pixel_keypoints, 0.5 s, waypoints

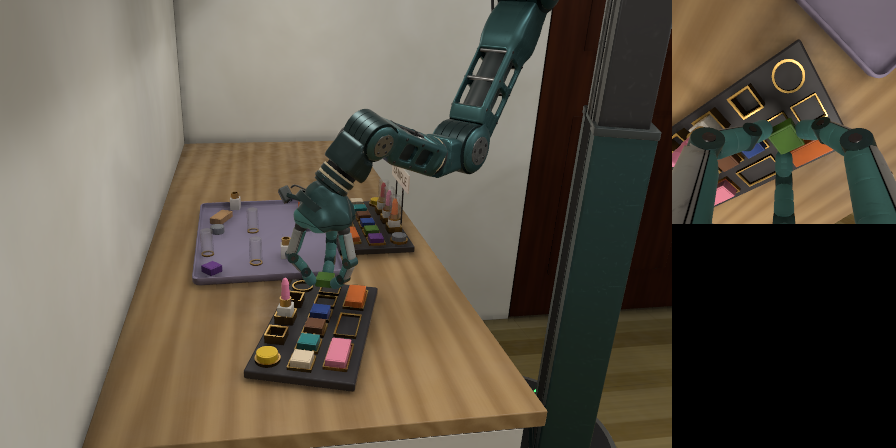R -19 85 988, -1 92 38, 95 -11 29, 29, tips 0 -22 152, 19 11 151, -20 12 152. Base. Camera 510, 2 -93 -37

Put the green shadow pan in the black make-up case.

R489485492478589493498585489t500510496i488494495m512493494 B500500500
